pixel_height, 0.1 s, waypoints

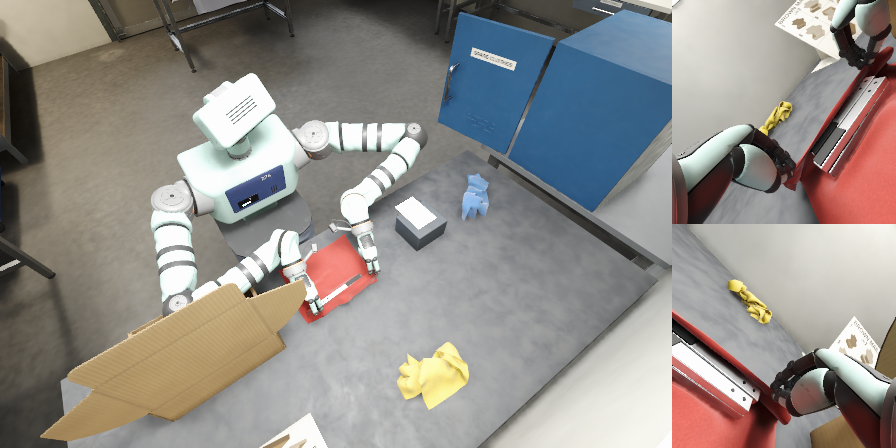R -122 879 380, 12 96 -26, 41 -28 -87, 0, tips 14 39 102, 21 46 104, 5 45 103. L 36 879 494, 10 96 -26, -35 28 89, 0, tips 11 -40 101, 17 -46 104, 3 -46 104. Base. Camera 925, -6 79 61, 100 7 0

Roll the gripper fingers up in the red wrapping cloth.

R313305042501500501500t502522487i495484492m500494497 L368267042501500500500t506480488i499516492m501507496 B500500500
